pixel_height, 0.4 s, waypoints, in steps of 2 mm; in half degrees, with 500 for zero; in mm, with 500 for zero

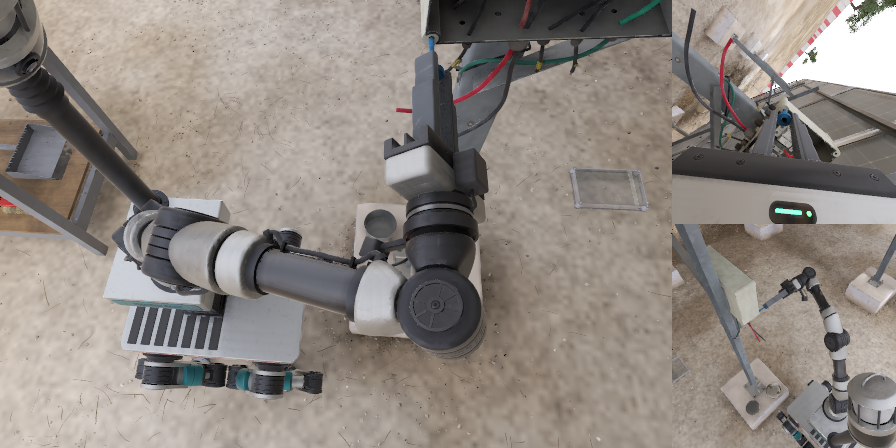R 91 379 354, 6 0 100, -58 -81 3, 24. Camera 1498, -5 91 41, 100 5 0

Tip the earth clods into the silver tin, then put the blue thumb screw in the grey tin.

R432076559493500393491
